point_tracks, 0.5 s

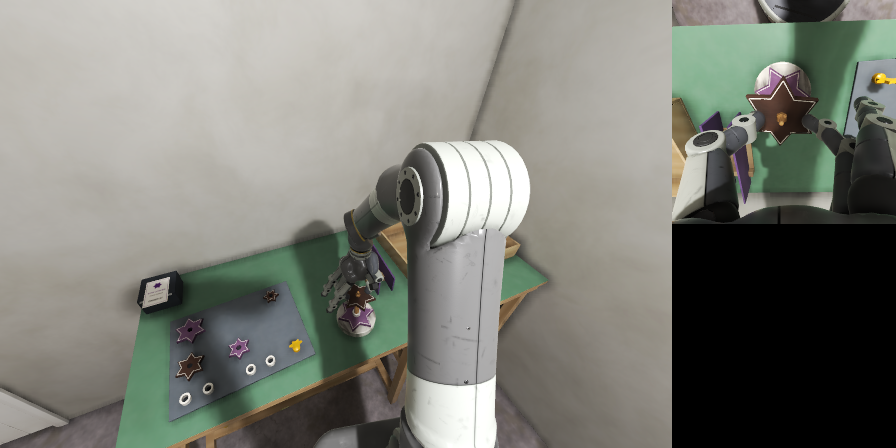R 68 215 836, 0 78 63, -95 20 -23, 50, tips 0 -38 176, 30 99 175, 0 35 178, -30 99 175. Base. Camera 854, 0 -78 -63
0: (358.2, 265.3, 0.760)
1: (366.4, 287.9, 0.844)
2: (345.9, 293.6, 0.828)
3: (0.000, -0.038, 0.176)
4: (0.030, 0.099, 0.175)
5: (0.000, 0.035, 0.178)
6: (-0.030, 0.099, 0.175)
base: (0.000, 0.000, 0.000)

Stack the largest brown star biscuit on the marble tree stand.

0: (356.9, 281.0, 0.805)
1: (362.8, 301.6, 0.887)
2: (347.4, 306.0, 0.875)
3: (0.000, -0.023, 0.172)
5: (0.000, 0.013, 0.171)
